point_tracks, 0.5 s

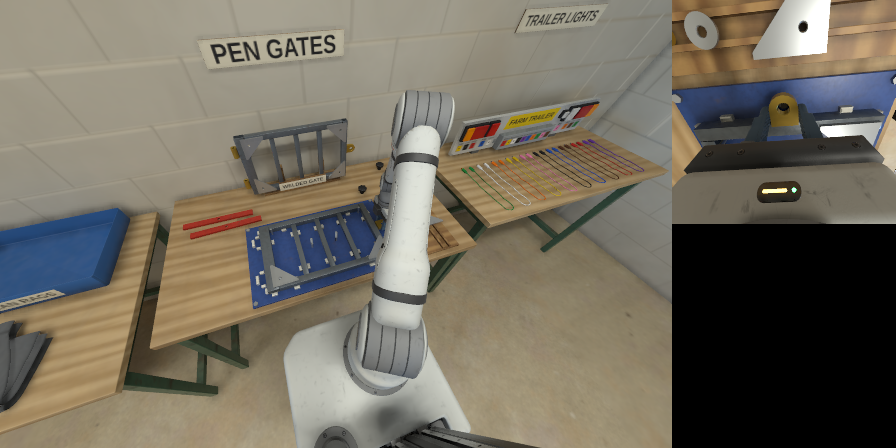R 193 -4 955, 0 63 78, 31 74 -60, 40. Base. Camera 776, 0 -63 -78
0: (385.2, 202.3, 0.862)
1: (377.3, 217.0, 0.972)
2: (383.4, 227.3, 0.937)
base: (0.000, 0.000, 0.000)

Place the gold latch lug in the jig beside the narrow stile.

0: (384.2, 205.9, 0.877)
1: (377.0, 220.9, 0.985)
2: (382.0, 229.4, 0.955)
